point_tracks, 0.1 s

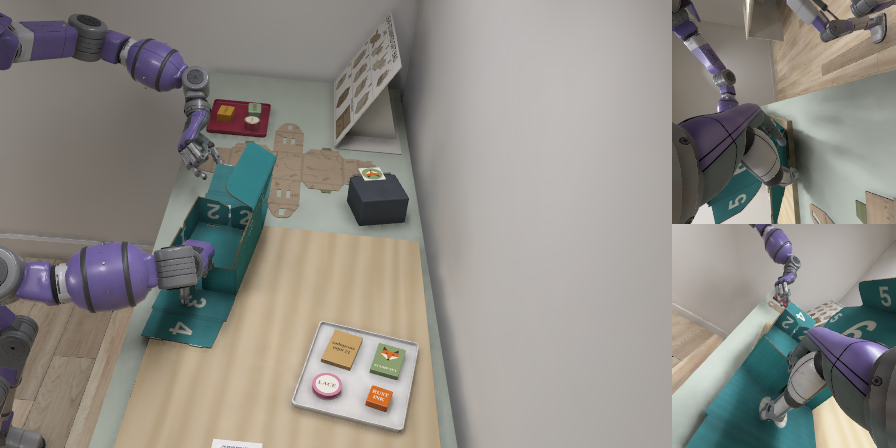R -287 112 1490, -6 62 79, 15 -77 62, 27, tips 19 -1 125, 21 40 60, 5 40 64, -8 36 62. L -303 -132 1785, 58 81 9, 58 -49 65, 25, tips 15 -19 124, 15 -75 125, 6 -43 75, -10 -40 66. Base. Camera 1038, 10 -81 -58
0: (186.8, 243.1, 1.396)
1: (189.5, 288.0, 1.476)
2: (195.7, 269.0, 1.505)
3: (0.019, -0.001, 0.125)
4: (0.021, 0.040, 0.060)
5: (0.005, 0.040, 0.064)
6: (-0.008, 0.036, 0.062)
10: (180.2, 127.5, 1.775)
11: (216.2, 164.3, 1.800)
12: (203.3, 172.4, 1.770)
13: (0.015, -0.019, 0.124)
14: (0.015, -0.075, 0.125)
15: (0.006, -0.043, 0.075)
16: (-0.010, -0.040, 0.066)
base: (0.000, 0.000, 0.000)

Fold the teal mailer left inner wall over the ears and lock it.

0: (187.7, 248.6, 1.404)
1: (189.0, 293.3, 1.482)
2: (195.3, 274.8, 1.511)
3: (0.019, -0.002, 0.125)
4: (0.023, 0.038, 0.065)
5: (0.004, 0.040, 0.064)
6: (-0.008, 0.037, 0.054)
10: (185.2, 128.2, 1.774)
11: (221.1, 165.1, 1.799)
12: (208.3, 173.2, 1.770)
14: (0.015, -0.074, 0.125)
